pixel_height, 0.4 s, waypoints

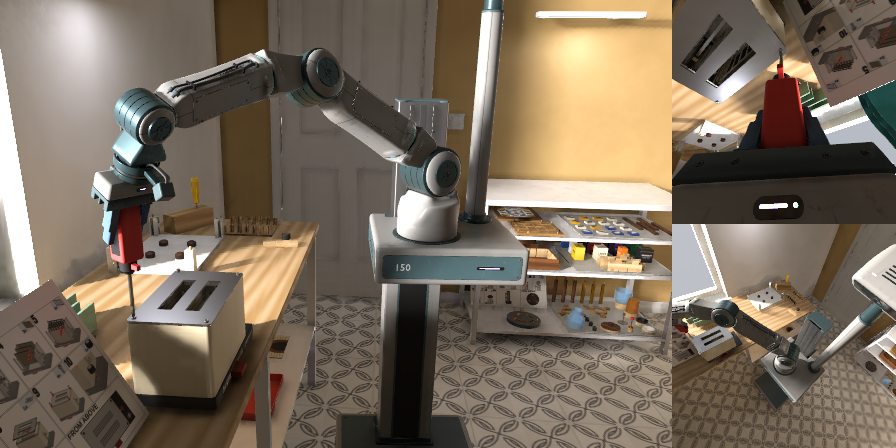R -365 281 870, -34 91 25, -60 -1 -80, 42. Base. Camera 623, 0 29 96, 100 -1 0

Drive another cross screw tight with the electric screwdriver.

R122234338500500500490 B500500500
